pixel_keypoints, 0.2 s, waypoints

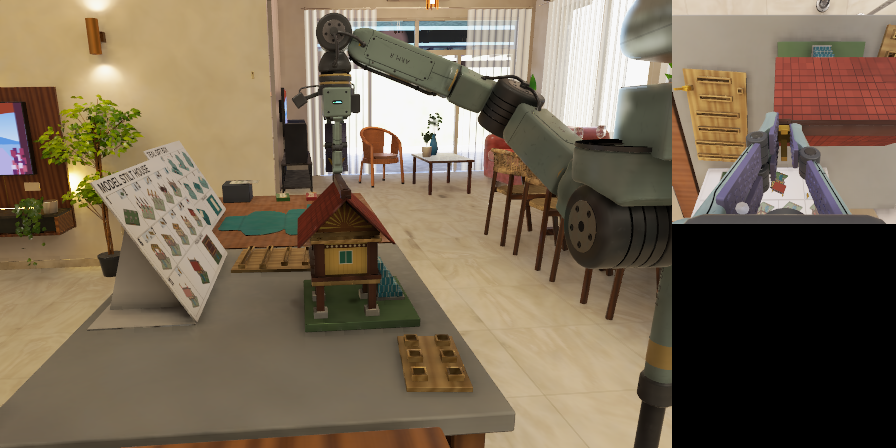R 2 -121 977, 2 97 24, 7 24 -97, 11. Base. Camera 384, -2 -97 -24

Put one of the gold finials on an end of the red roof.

R499319500499408508501411493 B500500500
